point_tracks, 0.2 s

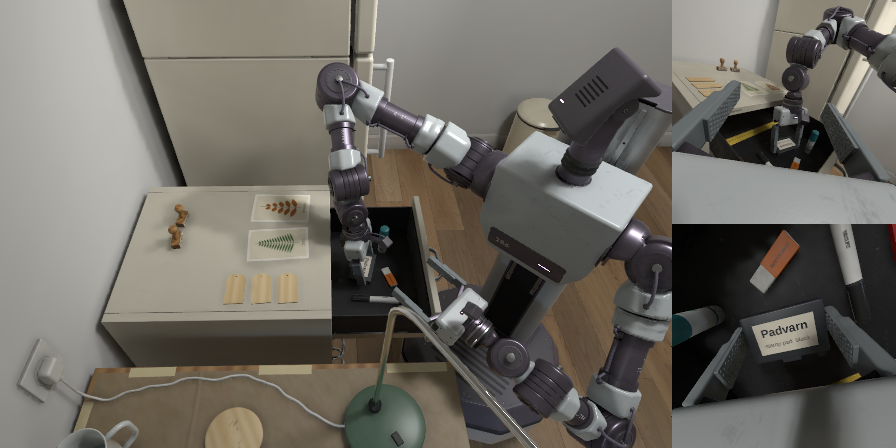R 80 116 1219, 20 68 70, -24 73 -64, 94. L 167 112 921, -69 -62 36, 72 -52 46, 104. Camera 1664, 0 -66 -75
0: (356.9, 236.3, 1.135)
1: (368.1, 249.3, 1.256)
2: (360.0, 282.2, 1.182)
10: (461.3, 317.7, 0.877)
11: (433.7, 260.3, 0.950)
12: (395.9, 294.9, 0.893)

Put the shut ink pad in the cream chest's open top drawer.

0: (356.8, 239.0, 1.143)
1: (367.6, 252.9, 1.261)
2: (360.2, 283.0, 1.194)
